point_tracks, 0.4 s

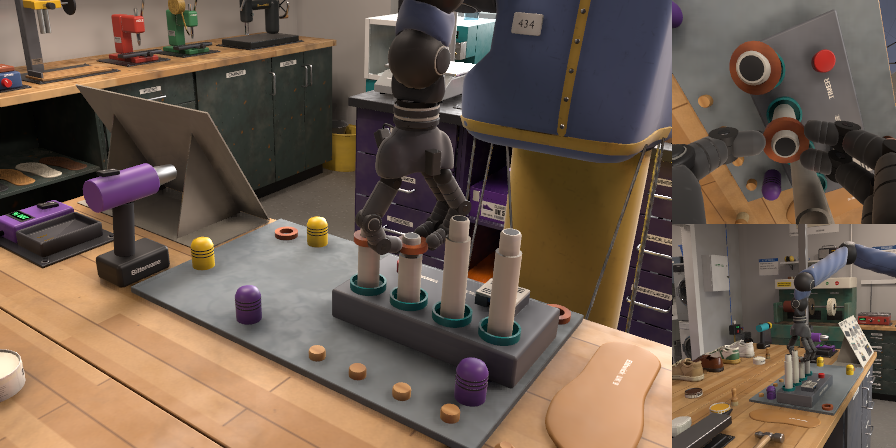R 106 32 931, 1 92 40, 88 -19 43, 34, tips 0 -29 158, 15 28 160, -15 27 160. Base. Camera 1428, 0 -92 -39
0: (413.3, 165.0, 0.883)
1: (393.8, 249.5, 0.919)
2: (425.6, 241.6, 0.942)
3: (0.000, -0.029, 0.158)
4: (0.015, 0.028, 0.160)
5: (-0.015, 0.027, 0.160)
base: (0.000, 0.000, 0.000)

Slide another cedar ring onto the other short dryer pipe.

0: (412.7, 171.4, 0.886)
1: (397.7, 254.3, 0.926)
2: (420.9, 248.4, 0.943)
3: (0.000, -0.011, 0.149)
4: (0.015, 0.013, 0.153)
5: (-0.015, 0.011, 0.153)
